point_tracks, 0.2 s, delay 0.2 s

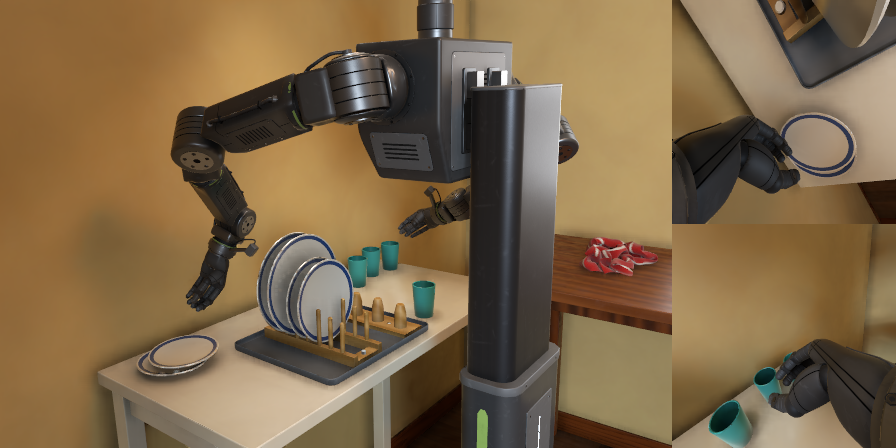R 191 16 1773, -80 57 21, 9 -23 97, 18, tips 12 24 104, 18 55 105, 4 55 105, -11 55 102, -23 57 92. L -302 170 1347, -53 68 -51, 0 -60 -80, 18, tips 13 -24 104, 18 -55 105, 3 -55 105, -10 -55 102, -23 -57 92. Base. Camera 1386, -3 -97 -23
0: (436.7, 204.5, 1.749)
1: (401.9, 230.1, 1.755)
2: (401.7, 226.9, 1.791)
3: (0.012, 0.024, 0.104)
4: (0.018, 0.055, 0.105)
5: (0.004, 0.055, 0.105)
6: (-0.011, 0.055, 0.102)
7: (-0.023, 0.057, 0.092)
10: (229.8, 261.8, 1.408)
11: (194.4, 296.9, 1.332)
12: (197.6, 305.6, 1.363)
13: (0.013, -0.024, 0.104)
14: (0.018, -0.055, 0.105)
15: (0.003, -0.055, 0.105)
16: (-0.010, -0.055, 0.102)
17: (-0.023, -0.057, 0.092)
base: (0.000, 0.000, 0.000)

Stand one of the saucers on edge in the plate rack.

0: (436.7, 204.4, 1.748)
1: (401.9, 230.1, 1.754)
2: (401.7, 226.9, 1.791)
5: (0.003, 0.054, 0.105)
10: (245.6, 281.1, 1.430)
11: (209.0, 318.9, 1.372)
12: (219.3, 328.3, 1.396)
13: (0.013, -0.023, 0.104)
15: (0.003, -0.054, 0.105)
16: (-0.010, -0.054, 0.101)
17: (-0.023, -0.056, 0.092)
